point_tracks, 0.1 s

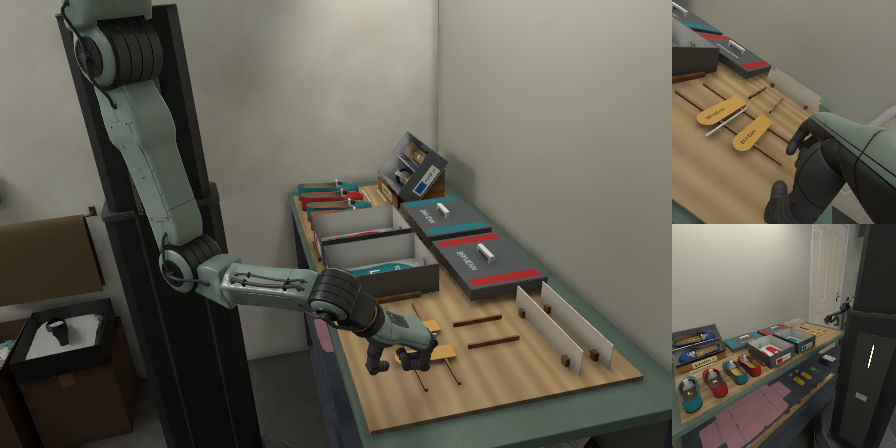R 127 279 1033, 6 85 52, 96 -19 19, 29, tips 22 23 129, 22 89 131, 8 52 89, -13 49 79. Base. Camera 767, -7 -91 -41
0: (400.3, 319.6, 0.971)
1: (388.5, 369.4, 1.028)
2: (412.0, 363.5, 1.037)
3: (0.022, 0.023, 0.129)
4: (0.022, 0.089, 0.131)
5: (0.008, 0.052, 0.089)
6: (-0.013, 0.049, 0.079)
base: (0.000, 0.000, 0.000)

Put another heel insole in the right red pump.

0: (404.4, 314.2, 0.995)
1: (393.1, 366.7, 1.044)
2: (412.1, 356.4, 1.066)
